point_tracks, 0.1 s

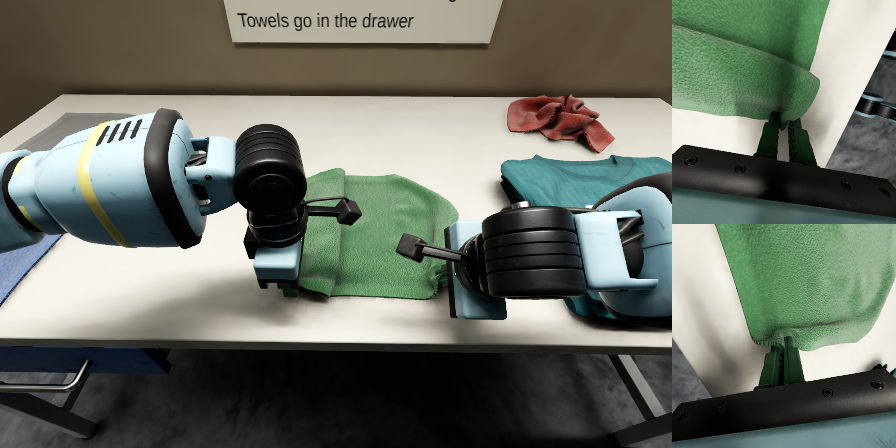R 162 79 471, -1 25 97, 2 -97 25, 3. L -67 88 471, 0 69 73, -2 73 -69, 13. Base. Head 0 46. Camera 1217, 0 -70 -72
0: (480.8, 266.7, 0.355)
1: (444.4, 284.2, 0.468)
2: (443.3, 268.7, 0.474)
10: (279.8, 227.9, 0.384)
11: (288.9, 292.1, 0.460)
12: (291.6, 273.2, 0.483)
base: (0.000, 0.000, 0.000)
head: (0.000, 0.801)

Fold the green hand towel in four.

0: (480.5, 266.4, 0.355)
1: (444.1, 283.3, 0.469)
2: (443.2, 269.7, 0.474)
10: (280.1, 231.4, 0.387)
11: (289.1, 294.3, 0.463)
12: (291.5, 277.2, 0.484)
